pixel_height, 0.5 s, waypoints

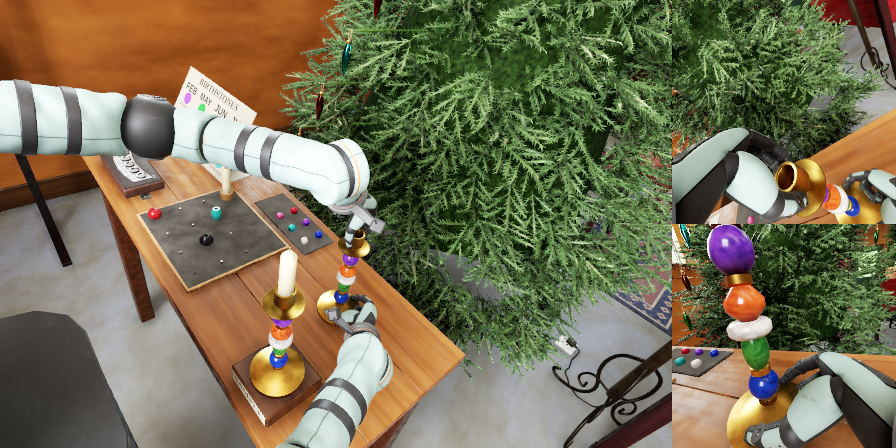R 113 645 500, -50 60 63, 77 -2 64, 39, tips 20 4 104, 18 73 106, 5 38 53. L 104 450 507, 0 100 0, -53 0 -85, 27, tips 13 -20 104, 20 -60 105, 5 -58 106. Base. Camera 662, 10 64 76, 99 -15 0

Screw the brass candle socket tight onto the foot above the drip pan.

R340309006497500500485t493506500i495495499m500499502 L355235211499606501483t500492498i499505499m500504498 B500500500
